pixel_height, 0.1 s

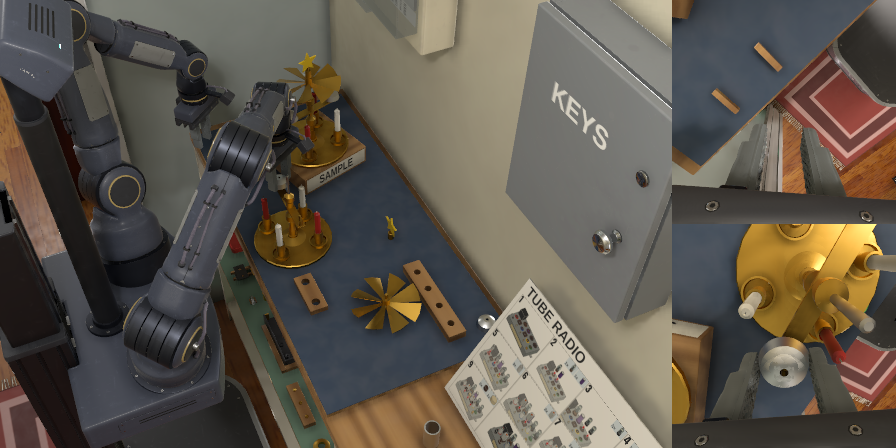R -159 1239 1308, 0 100 0, -55 0 -84, 39. L -350 1250 1465, 0 100 0, -44 -1 -90, 27. Base. Camera 1386, -2 73 69, 100 3 0

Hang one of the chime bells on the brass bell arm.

R279180141500500500497 L201137137
